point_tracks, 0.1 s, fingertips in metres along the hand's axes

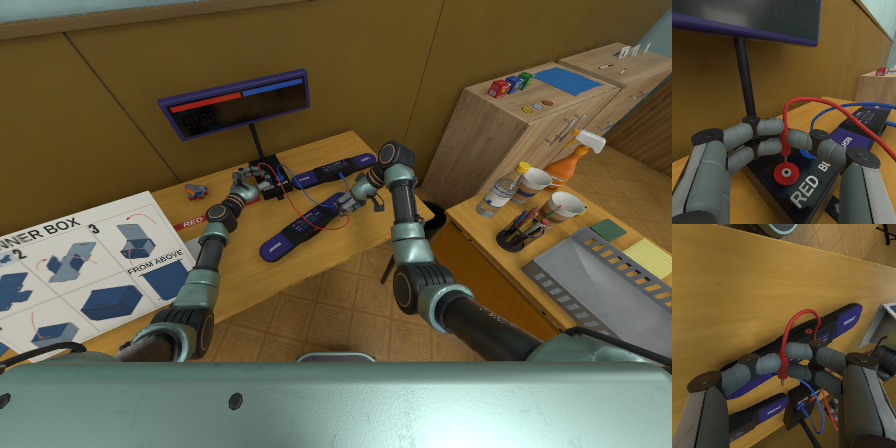R 25 -38 713, -54 55 64, -69 14 -71, 3, tips 0 -11 128, 12 9 130, -12 9 131. L -266 -191 797, 30 -76 58, 95 29 -10, 3, tips 0 11 129, 12 -8 130, -12 -9 131. Base. Head 0 55. Camera 650, 0 -57 -82
0: (366.6, 186.5, 0.637)
1: (345.2, 210.7, 0.721)
2: (340.4, 211.4, 0.705)
3 thumb: (0.000, -0.011, 0.128)
4 index: (0.012, 0.009, 0.130)
5 middle: (-0.012, 0.009, 0.131)
10: (242.0, 192.2, 0.727)
11: (263.0, 170.2, 0.796)
12: (257.1, 168.5, 0.798)
13 thumb: (0.000, 0.011, 0.129)
14 index: (0.012, -0.008, 0.130)
15 middle: (-0.012, -0.009, 0.131)
base: (0.000, 0.000, 0.000)
head: (-0.002, 0.961)

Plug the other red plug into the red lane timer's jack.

0: (366.6, 186.5, 0.637)
1: (344.9, 210.7, 0.720)
2: (340.7, 211.4, 0.706)
3 thumb: (0.000, 0.000, 0.122)
4 index: (0.012, 0.000, 0.125)
5 middle: (-0.012, -0.002, 0.125)
10: (242.0, 192.3, 0.728)
11: (262.6, 170.2, 0.797)
12: (257.5, 168.6, 0.799)
13 thumb: (0.000, -0.002, 0.121)
14 index: (0.012, 0.001, 0.125)
15 middle: (-0.012, 0.003, 0.124)
